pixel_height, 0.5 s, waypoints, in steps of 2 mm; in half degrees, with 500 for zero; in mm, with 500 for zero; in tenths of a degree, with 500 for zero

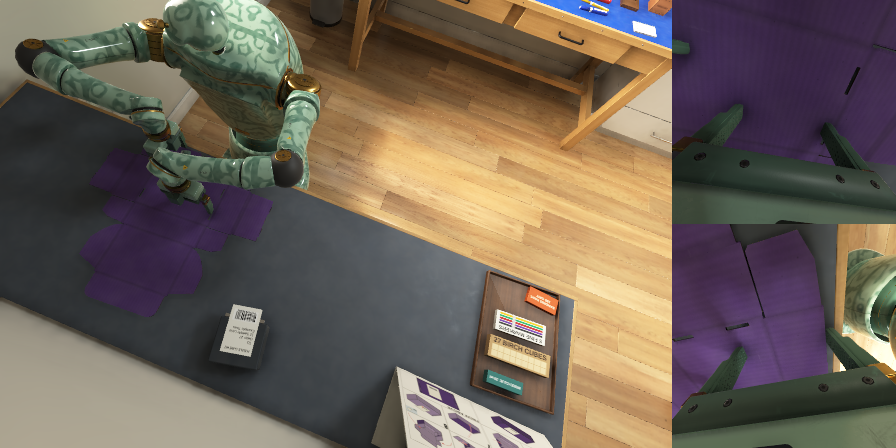R -417 963 606, 1 100 -4, 30 3 95, 110. L -338 965 453, 0 100 -1, 95 0 -31, 109. Base. Camera 1780, 10 92 38, 99 -10 0

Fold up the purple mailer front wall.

R173159406498501500500 L192204402500501498501 B500500500
